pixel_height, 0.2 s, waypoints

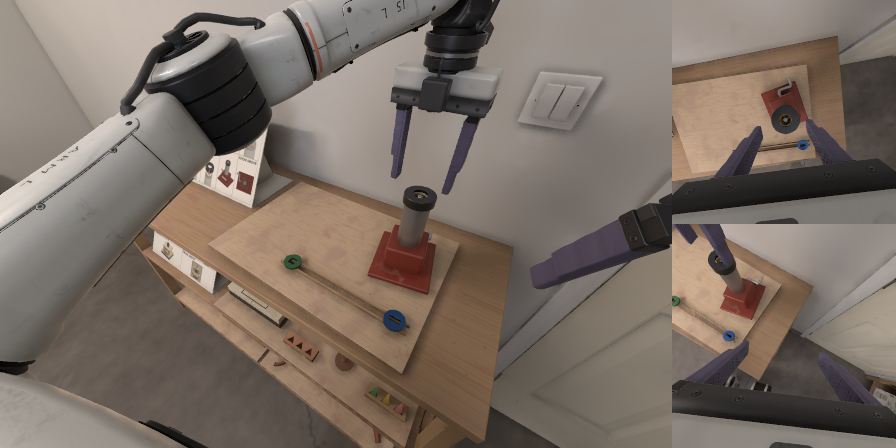R 292 220 157, 7 92 38, 98 0 -18, 128. L 148 224 384, 2 100 3, 83 0 -56, 80. Base. Head 21 41. Camera 461, 0 65 76, 100 0 0

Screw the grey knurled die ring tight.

R614284241500500500500 L409170257507500494500 B500500500 E504501
